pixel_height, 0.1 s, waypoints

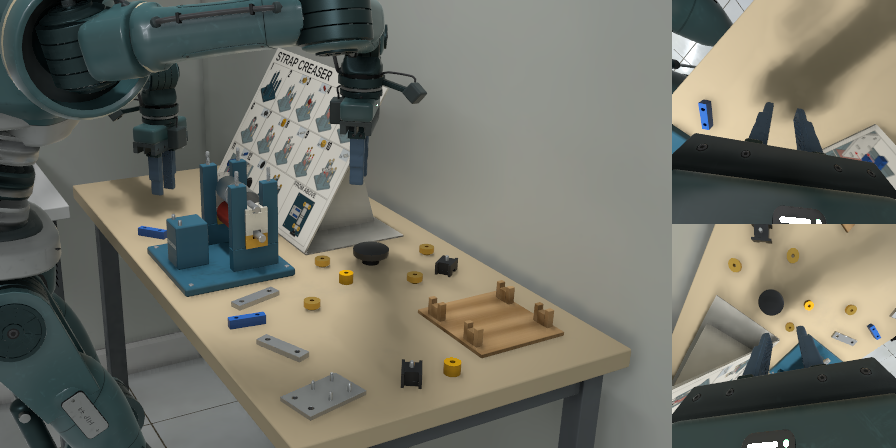R 40 417 1331, -1 100 0, -15 0 -99, 35. L -312 527 1589, 0 100 0, 38 1 93, 30. Base. Camera 576, 0 35 94, 100 -1 0

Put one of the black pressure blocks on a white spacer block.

R379182144500549499496 L163184049 B501501500
